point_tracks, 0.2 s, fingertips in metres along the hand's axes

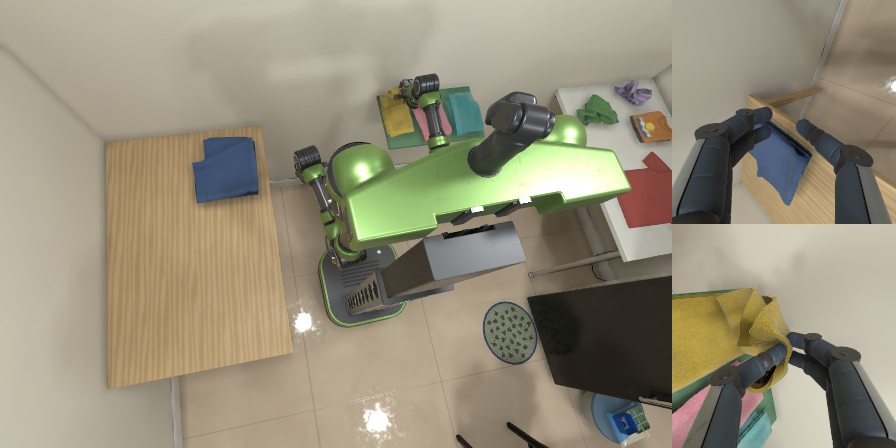R 289 -575 1510, -19 -57 80, -4 -81 -58, 0, tips 0 -5 142, 12 11 146, -12 9 145. L -143 -235 1433, -28 -33 90, 22 89 39, 26, tips 0 22 146, 12 -21 146, -12 -21 146. Base. Camera 1524, 9 -29 -95
0: (413.1, 96.2, 1.414)
1: (402.6, 90.7, 1.516)
2: (402.9, 85.9, 1.504)
3 thumb: (0.000, -0.005, 0.142)
4 index: (0.012, 0.011, 0.146)
5 middle: (-0.012, 0.009, 0.145)
10: (305.7, 170.9, 1.324)
11: (301.2, 170.5, 1.442)
12: (298.2, 159.6, 1.423)
13 thumb: (0.000, 0.022, 0.146)
14 index: (0.012, -0.021, 0.146)
15 middle: (-0.012, -0.021, 0.146)
base: (0.000, 0.000, 0.000)

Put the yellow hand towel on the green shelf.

0: (412.5, 102.1, 1.427)
1: (402.1, 96.3, 1.529)
2: (402.4, 91.5, 1.517)
3 thumb: (0.000, 0.020, 0.126)
4 index: (0.012, -0.012, 0.134)
5 middle: (-0.012, -0.013, 0.134)
10: (305.7, 170.9, 1.324)
11: (301.2, 170.4, 1.442)
12: (298.3, 159.6, 1.423)
13 thumb: (0.000, 0.023, 0.146)
14 index: (0.012, -0.022, 0.147)
15 middle: (-0.012, -0.021, 0.147)
